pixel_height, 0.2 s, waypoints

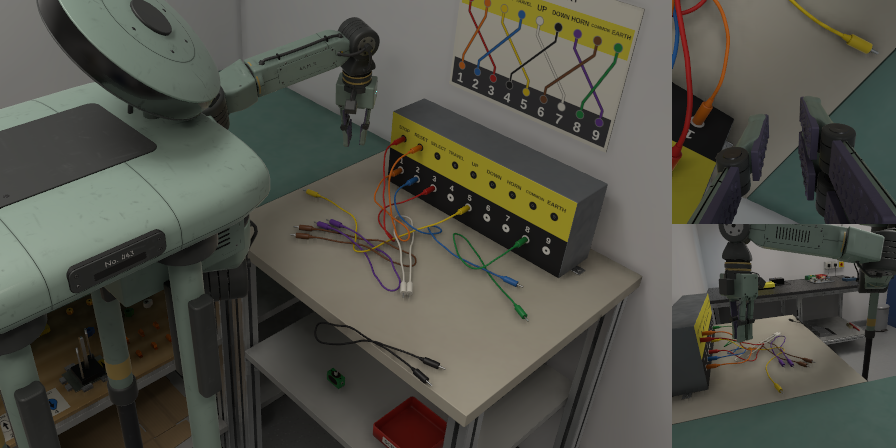R 70 839 1540, 2 99 13, -98 0 19, 21. Base. Camera 997, 2 58 82, 100 -3 0

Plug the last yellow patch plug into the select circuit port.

R325147128501415501500 B500500500
